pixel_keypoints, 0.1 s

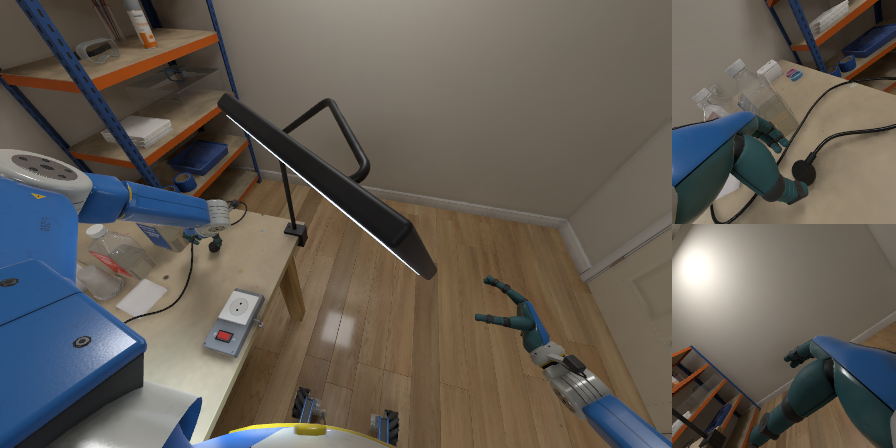R 373 185 612, -83 -35 44, 55 -62 55, 96, tips 15 -12 123, 21 106 124, 4 106 125. L -425 58 817, -5 56 83, 98 19 -7, 58, tips 15 -11 125, 21 -83 126, 4 -83 125. Base. Camera 708, 0 -67 -74

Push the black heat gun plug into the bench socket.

L358494510383528506364523506t500495500i500505500m500505500 B500500500
